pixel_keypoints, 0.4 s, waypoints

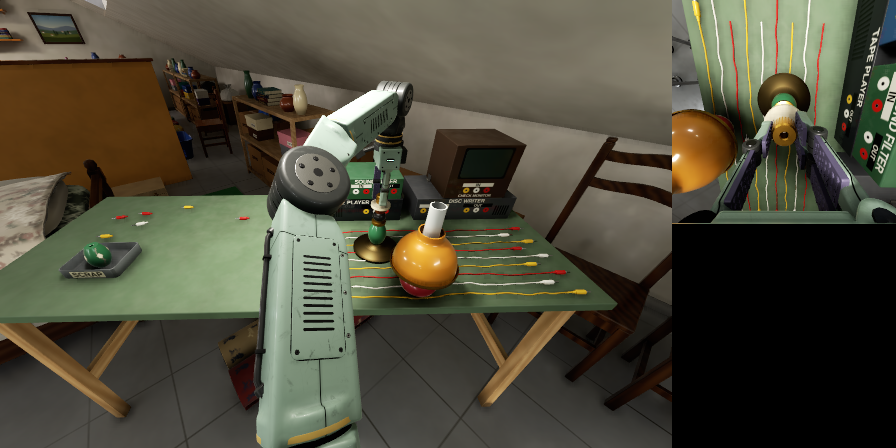R 128 -78 699, 0 82 58, -4 -58 81, 28. Base. Camera 1313, 0 -82 -58

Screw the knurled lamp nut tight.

R549395500539460514549454487 B500500500
